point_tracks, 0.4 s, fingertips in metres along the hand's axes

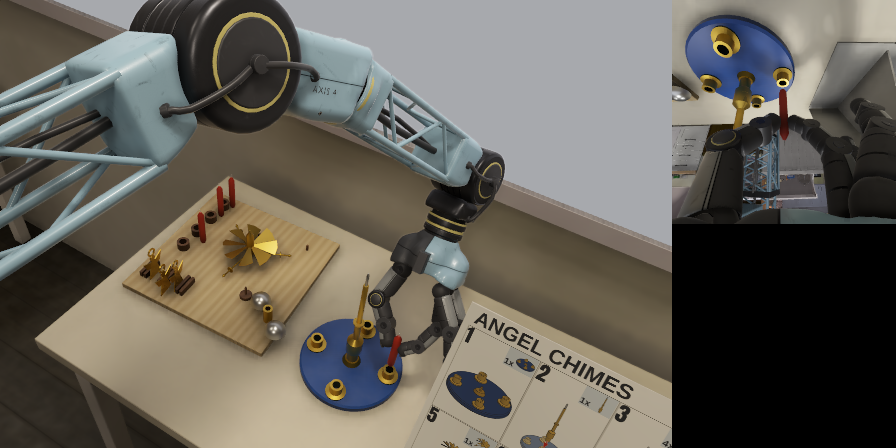R 98 179 891, -34 92 17, 85 38 -37, 6, tips 0 -16 175, 30 95 176, 0 13 178, -30 95 176. Camera 852, 9 -71 -70
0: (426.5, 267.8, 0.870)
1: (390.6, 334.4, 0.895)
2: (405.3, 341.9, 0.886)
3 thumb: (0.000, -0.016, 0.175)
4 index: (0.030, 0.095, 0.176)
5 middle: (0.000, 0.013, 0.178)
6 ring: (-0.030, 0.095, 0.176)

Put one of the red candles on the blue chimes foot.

0: (423.9, 275.3, 0.884)
1: (390.6, 341.9, 0.907)
2: (401.9, 347.6, 0.900)
3 thumb: (0.000, 0.001, 0.167)
5 middle: (0.000, -0.015, 0.163)
